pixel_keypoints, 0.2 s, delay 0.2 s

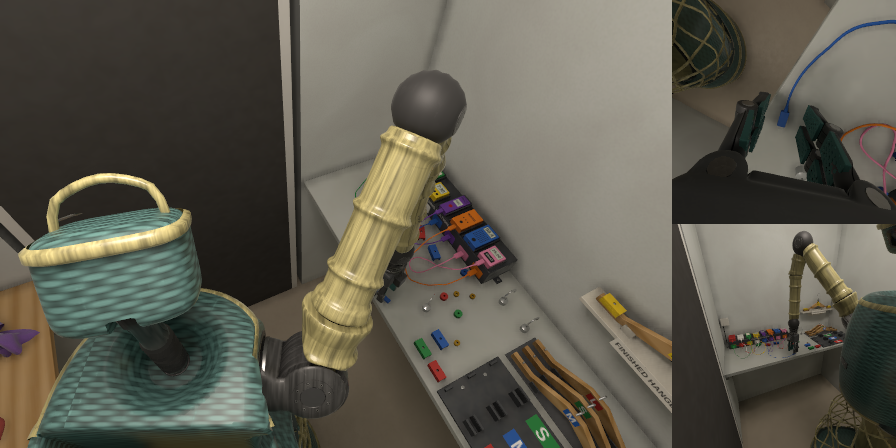R 145 197 1255, -7 58 81, 71 -54 45, 46. Base. Camera 1180, 6 -58 -81

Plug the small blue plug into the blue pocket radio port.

R554574524543606528550596517 B500500500
